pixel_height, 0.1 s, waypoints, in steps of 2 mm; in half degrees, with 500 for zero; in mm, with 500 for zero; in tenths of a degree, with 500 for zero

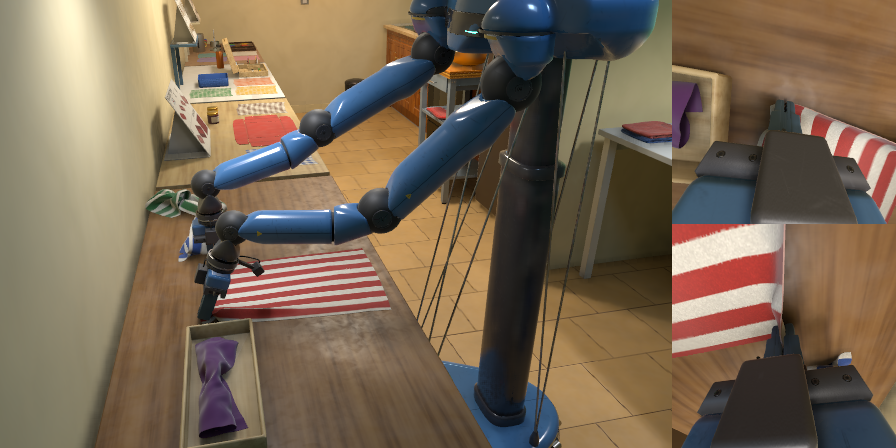R -336 721 1319, 0 100 0, -98 0 -20, 6. L -315 721 1080, -37 93 -7, -20 0 98, 2. Base. Camera 1540, -1 42 91, 100 2 0

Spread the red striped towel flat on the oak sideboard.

R215262408501500501536 L203315407500500500540 B500500500
